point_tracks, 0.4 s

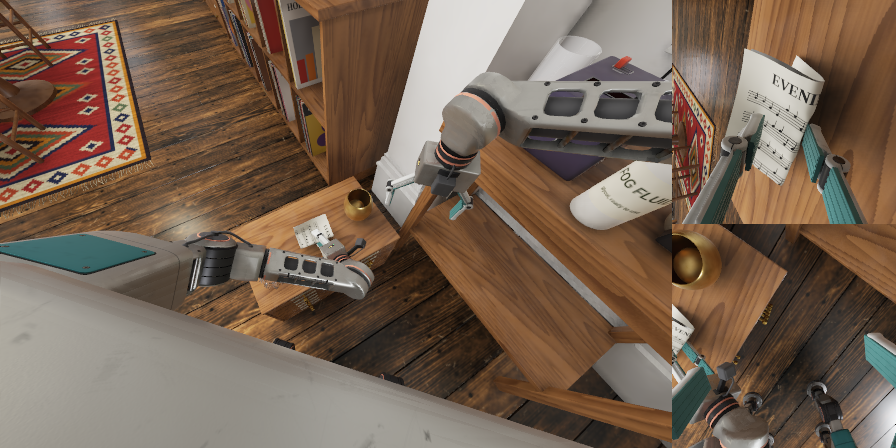R 207 -38 556, 0 46 89, 96 24 -12, 144. L -60 54 797, -41 -34 84, 31 82 48, 42. Camera 1121, 0 -46 -89
0: (438.2, 176.2, 0.449)
1: (385.7, 200.1, 0.566)
2: (452.4, 215.3, 0.545)
10: (331.6, 253.6, 0.695)
11: (321.0, 245.0, 0.812)
12: (315.0, 231.3, 0.782)

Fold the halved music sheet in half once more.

0: (438.2, 176.1, 0.449)
1: (385.7, 200.1, 0.566)
2: (452.5, 215.2, 0.545)
10: (333.5, 251.2, 0.650)
11: (326.8, 248.7, 0.771)
12: (316.7, 234.9, 0.752)
